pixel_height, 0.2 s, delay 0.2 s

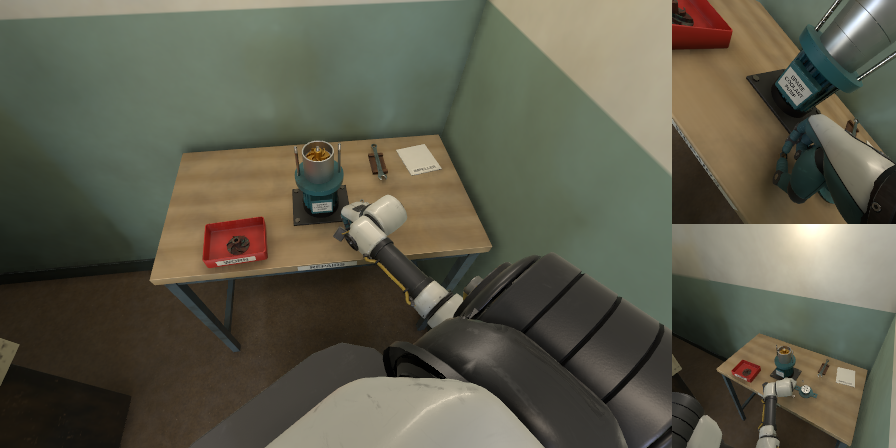R 45 723 493, 0 100 0, -46 0 89, 1, tips 18 34 107, 18 58 108, 6 44 66, -10 40 58, -21 40 53. Base. Head -36 54. Camera 732, 0 81 59, 100 0 0

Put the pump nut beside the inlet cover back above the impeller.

R352215084500502500499t503523485i505478484m500501497r499502498l500501499 B500500500
